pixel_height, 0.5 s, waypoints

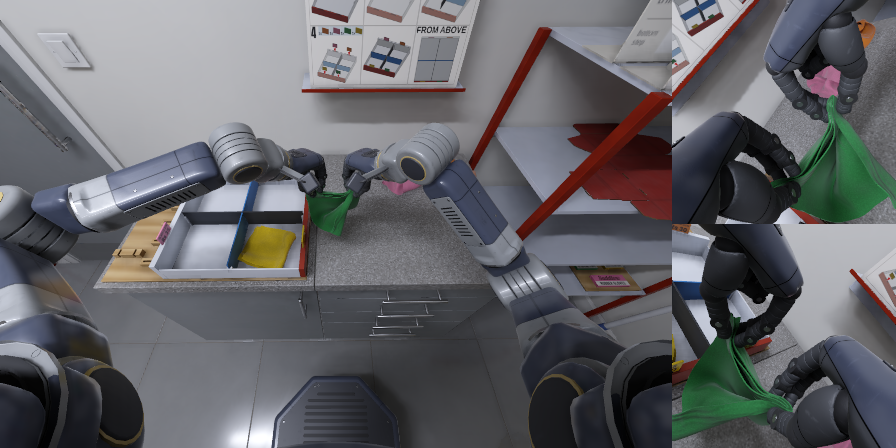R 44 408 418, -8 99 14, -52 -17 84, 2, tips 16 38 124, 23 55 125, 6 55 125, -10 43 56, -22 42 50. L -51 408 418, 9 99 14, -53 17 -83, 0, tips 17 -39 123, 24 -55 125, 7 -54 125, -10 -43 56, -22 -41 51. Base. Head 0 52. Camera 634, 0 79 61, 100 0 0

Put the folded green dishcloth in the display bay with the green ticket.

R353189226500500500498t501515494i498491497m499493496r500500500l501499500 L312189225500500500500t500486494i498507497m499506496r500500500l501501500 B557625500
